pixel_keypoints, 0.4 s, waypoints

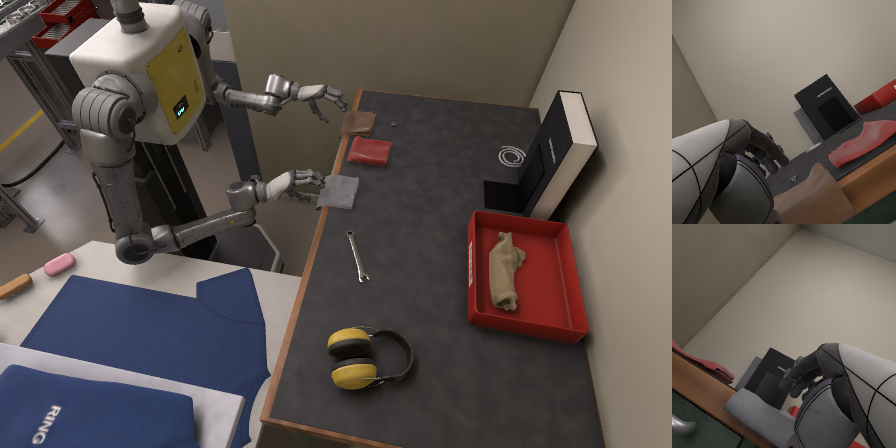R -71 -113 1240, 86 23 44, 50 -54 -68, 77, tips 11 4 133, 25 97 135, 6 97 135, -11 98 131. L -6 -403 1419, 68 61 40, -68 33 65, 76, tips 11 -5 134, 25 -97 136, 7 -97 135, -12 -98 131. Base. Camera 1820, -1 -62 -78

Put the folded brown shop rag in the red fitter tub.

R442430500471458497483434503t500500500i500500500m500500500r500500500 L470314528490357521504330512t500500500i500500500m500500500r500500500 B500500500
